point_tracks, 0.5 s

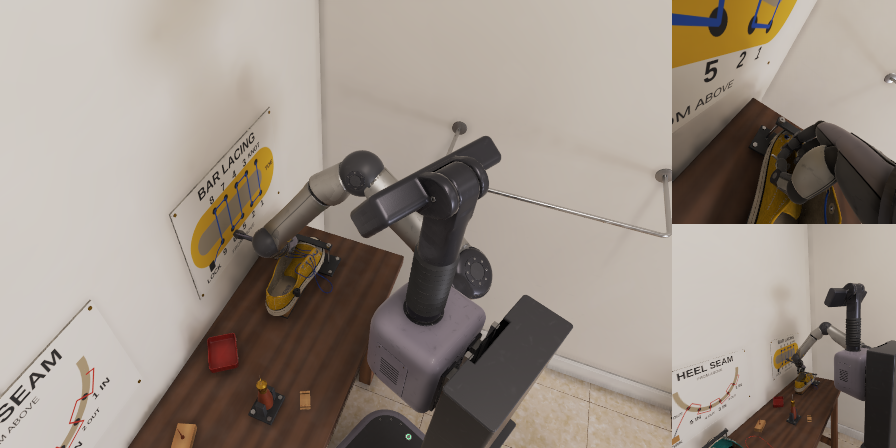R -152 80 1283, -22 58 78, 55 -59 59, 0, tips 14 34 90, 16 43 91, 5 37 53, -8 36 47. Base. Camera 1098, 0 -69 -73
0: (284.9, 227.2, 1.189)
1: (276.4, 255.0, 1.277)
2: (281.0, 250.4, 1.289)
3: (0.014, 0.034, 0.090)
4: (0.016, 0.043, 0.091)
5: (0.005, 0.037, 0.053)
6: (-0.008, 0.036, 0.047)
base: (0.000, 0.000, 0.000)

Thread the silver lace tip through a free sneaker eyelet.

0: (296.8, 231.2, 1.167)
1: (271.5, 246.6, 1.252)
2: (276.0, 241.9, 1.265)
3: (0.019, 0.054, 0.074)
4: (0.021, 0.023, 0.074)
5: (0.005, 0.038, 0.053)
